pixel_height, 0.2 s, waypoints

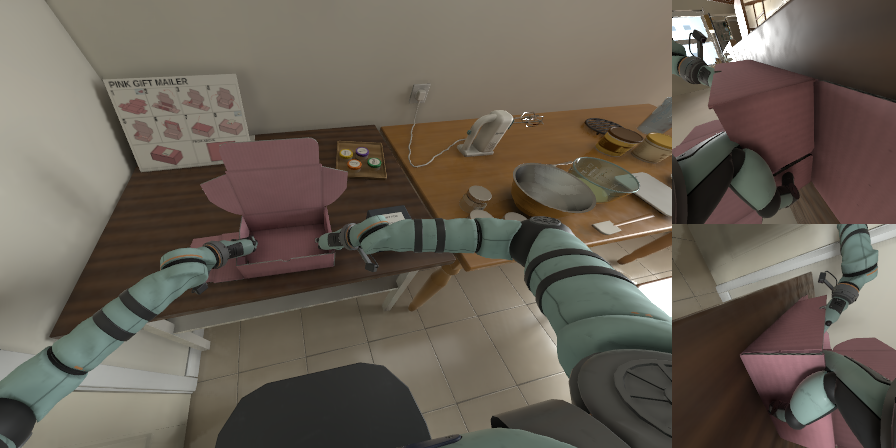R -5 557 359, -4 84 54, -100 0 -7, 6, tips 11 28 103, 18 46 104, 4 48 104. L -245 543 358, -27 57 78, -96 -11 -25, 0, tips 13 -29 91, 17 -41 91, 5 -38 53. Base. Head -11 43. Camera 581, 2 79 61, 100 -3 0

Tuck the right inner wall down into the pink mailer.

R328245003501500500494t503503499i500500499m500501500 L244239031501499500501t504483490i503514489m500500500 B500500500 E501500
